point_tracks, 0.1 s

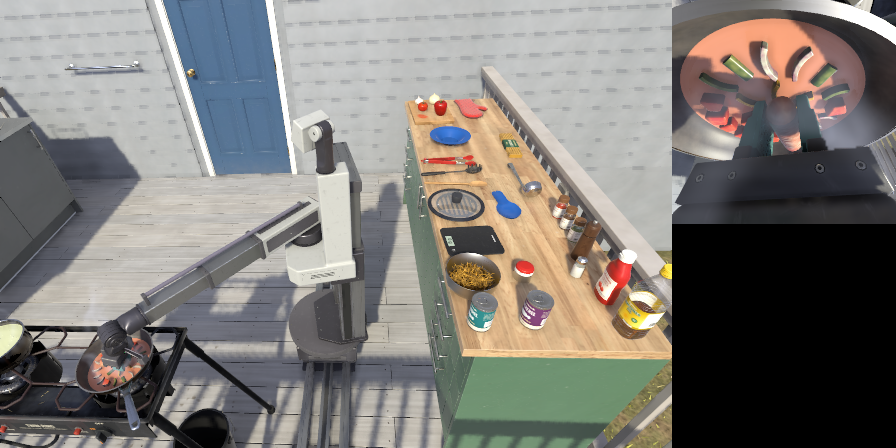R -747 484 1302, -20 74 65, -11 64 -76, 28. Base. Camera 1962, -6 -77 -63
0: (114.7, 343.4, 1.224)
1: (124.6, 355.4, 1.320)
2: (117.2, 368.0, 1.284)
base: (0.000, 0.000, 0.000)

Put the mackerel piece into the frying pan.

0: (115.9, 344.8, 1.228)
1: (125.4, 356.9, 1.323)
2: (118.4, 368.9, 1.289)
